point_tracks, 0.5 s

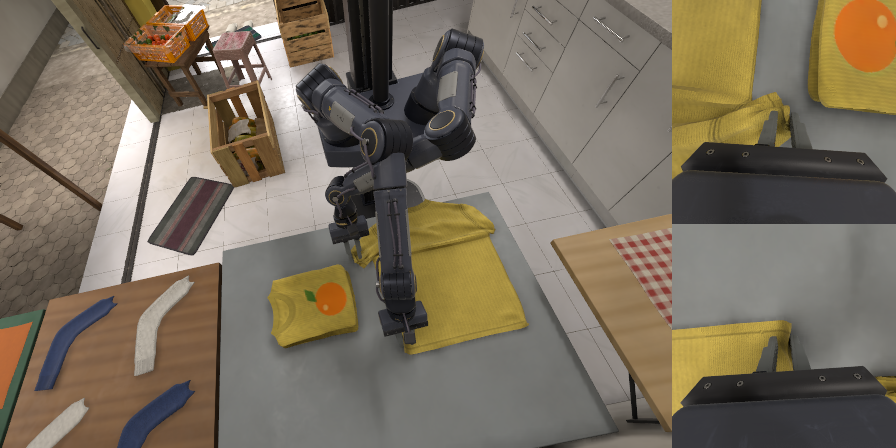R 185 308 838, 21 78 59, -97 25 1, 18. L 59 97 984, 22 84 50, -97 25 1, 18. Base. Camera 911, -14 -51 -85
0: (401.0, 311.4, 0.768)
1: (411.9, 337.7, 0.838)
2: (398.0, 341.2, 0.838)
10: (346.1, 221.8, 0.925)
11: (348.0, 255.9, 0.984)
12: (359.8, 252.8, 0.984)
base: (0.000, 0.000, 0.000)

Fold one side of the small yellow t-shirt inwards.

0: (403.4, 310.8, 0.769)
1: (411.9, 337.6, 0.839)
2: (402.6, 339.9, 0.839)
10: (348.2, 221.7, 0.924)
11: (351.9, 255.3, 0.984)
12: (359.9, 253.2, 0.984)
